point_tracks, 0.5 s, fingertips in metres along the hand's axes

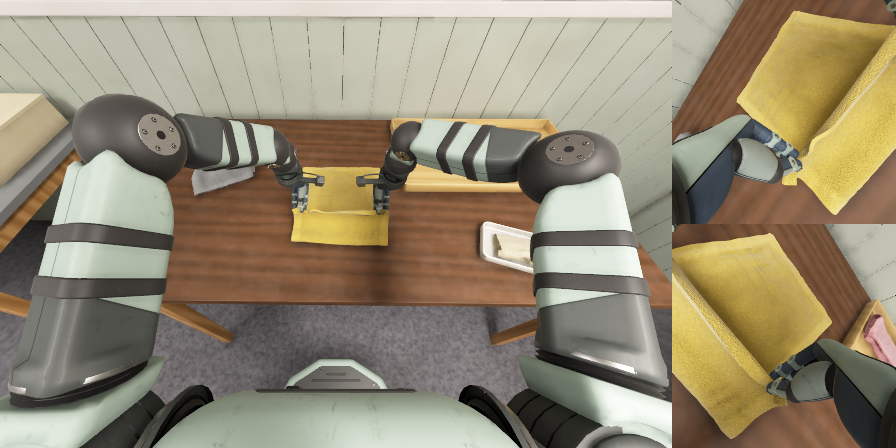R 119 -43 698, -1 84 54, -5 -54 84, 0, tips 13 32 106, 18 45 106, 1 44 106, -10 39 102. L -94 -49 702, -1 84 55, -13 54 -83, 0, tips 13 -30 105, 18 -42 105, 6 -42 105, -11 -38 103. Base. Head 0 55. Camera 624, 0 -57 -82
0: (382.1, 166.6, 0.633)
1: (377.8, 209.4, 0.689)
2: (376.4, 205.9, 0.706)
3 thumb: (0.013, 0.032, 0.106)
4 index: (0.018, 0.045, 0.106)
5 middle: (0.001, 0.044, 0.106)
6 ring: (-0.010, 0.039, 0.102)
10: (298.9, 164.8, 0.636)
11: (300.9, 207.4, 0.694)
12: (302.5, 204.0, 0.710)
13 thumb: (0.013, -0.030, 0.105)
14 index: (0.018, -0.042, 0.105)
15 middle: (0.006, -0.042, 0.105)
16 ring: (-0.011, -0.038, 0.103)
base: (0.000, 0.000, 0.000)
head: (0.001, 0.961)

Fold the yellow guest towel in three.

0: (379.5, 166.3, 0.674)
1: (375.9, 207.3, 0.727)
2: (374.6, 204.3, 0.744)
3 thumb: (0.018, 0.069, 0.084)
4 index: (0.016, 0.022, 0.095)
5 middle: (0.004, 0.033, 0.100)
10: (301.9, 164.7, 0.679)
11: (303.0, 205.6, 0.731)
12: (304.5, 202.7, 0.748)
13 thumb: (0.018, -0.066, 0.085)
14 index: (0.016, -0.021, 0.095)
15 middle: (0.004, -0.034, 0.100)
16 ring: (-0.011, -0.039, 0.102)
